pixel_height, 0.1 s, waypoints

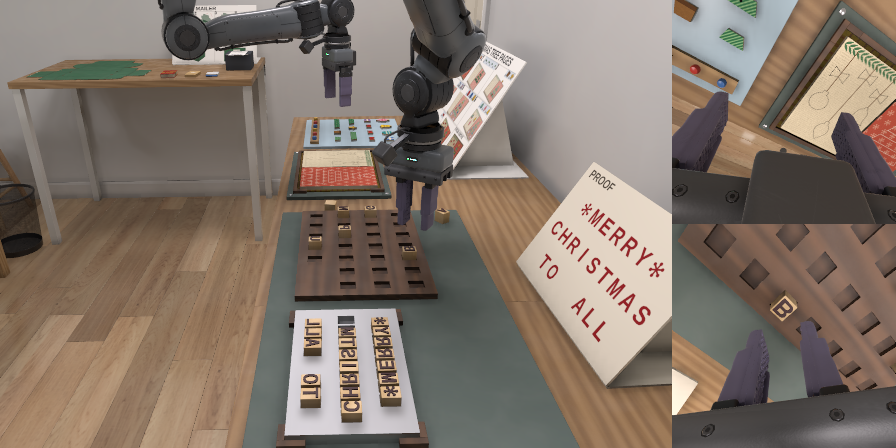R 125 379 814, 0 100 0, -84 0 54, 30. L 0 318 1421, 0 100 0, 36 0 -93, 94. Base. Camera 465, 0 43 90, 100 1 0

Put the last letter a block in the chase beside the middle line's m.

R437193076500535500500 L336096147500500500500 B500501500
